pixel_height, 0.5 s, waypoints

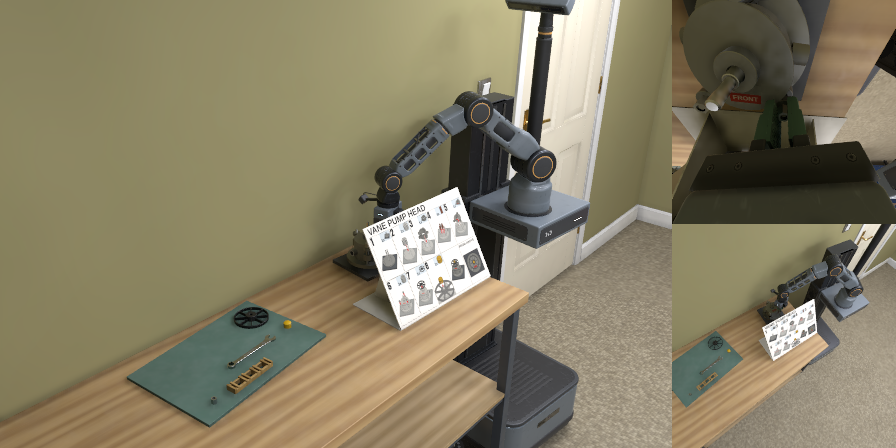R 147 985 1963, 0 100 0, 52 0 86, 12. Base. Camera 1097, -1 43 90, 100 2 0

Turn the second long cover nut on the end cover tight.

R386233112500611500488 B500500500
